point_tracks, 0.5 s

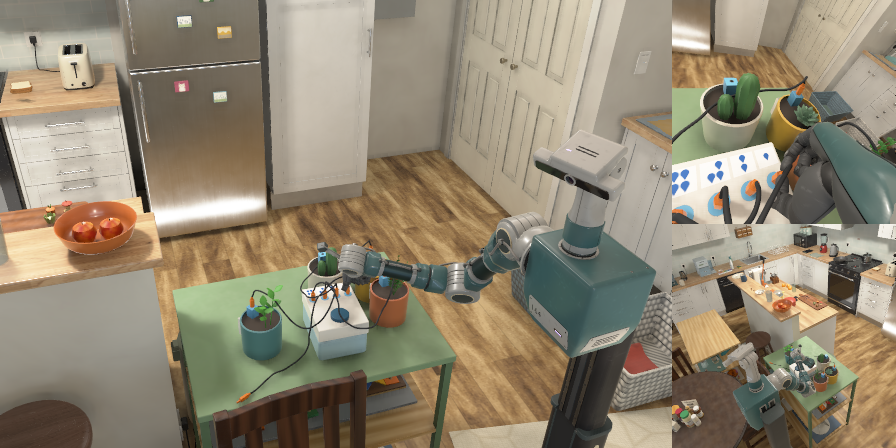R 38 192 1975, -22 76 61, 46 -47 75, 0, tips 18 35 107, 19 54 109, 7 43 74, -10 40 66, -21 39 60. Base. Camera 1374, 2 -84 -54
0: (356.5, 256.9, 1.902)
1: (345.8, 287.4, 1.968)
2: (348.7, 283.9, 1.983)
3: (0.018, 0.035, 0.107)
4: (0.019, 0.054, 0.109)
5: (0.007, 0.043, 0.074)
6: (-0.010, 0.040, 0.066)
7: (-0.021, 0.039, 0.060)
base: (0.000, 0.000, 0.000)

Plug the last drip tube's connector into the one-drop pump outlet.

0: (356.5, 260.1, 1.909)
1: (345.8, 290.4, 1.974)
2: (348.7, 286.8, 1.989)
3: (0.020, 0.054, 0.095)
4: (0.023, 0.035, 0.095)
5: (0.007, 0.043, 0.070)
6: (-0.010, 0.040, 0.063)
7: (-0.020, 0.039, 0.057)
